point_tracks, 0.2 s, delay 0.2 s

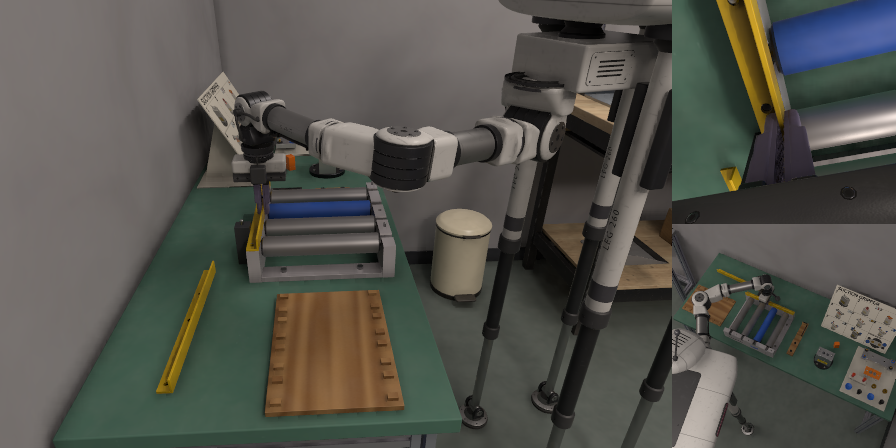R -164 -36 1044, 1 88 48, 100 -3 4, 3. Base. Camera 553, -1 -88 -47
0: (257.8, 156.4, 0.987)
1: (257.2, 207.0, 1.043)
2: (267.6, 206.7, 1.044)
base: (0.000, 0.000, 0.000)

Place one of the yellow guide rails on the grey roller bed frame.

0: (258.0, 157.1, 0.989)
1: (250.3, 208.0, 1.044)
2: (274.6, 207.3, 1.046)
